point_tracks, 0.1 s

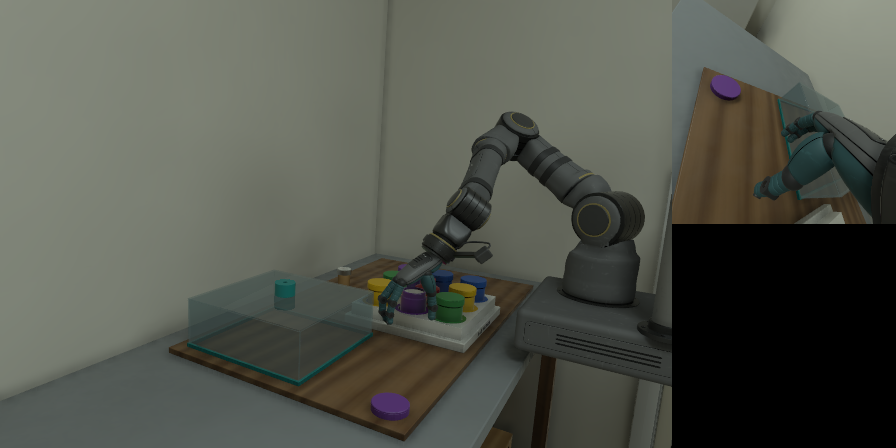R 132 163 905, -3 98 18, -96 2 -27, 70, tips 13 -2 105, 18 80 105, 4 81 105. Base. Camera 420, 4 -98 -18
0: (413.5, 249.1, 0.883)
1: (432.3, 313.2, 0.917)
2: (385.5, 316.5, 0.892)
3: (0.013, -0.002, 0.105)
4: (0.018, 0.080, 0.105)
5: (0.004, 0.081, 0.105)
base: (0.000, 0.000, 0.000)

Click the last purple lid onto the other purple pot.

0: (406.9, 270.1, 0.817)
1: (427.2, 338.6, 0.851)
2: (376.5, 342.7, 0.826)
3: (0.012, -0.002, 0.105)
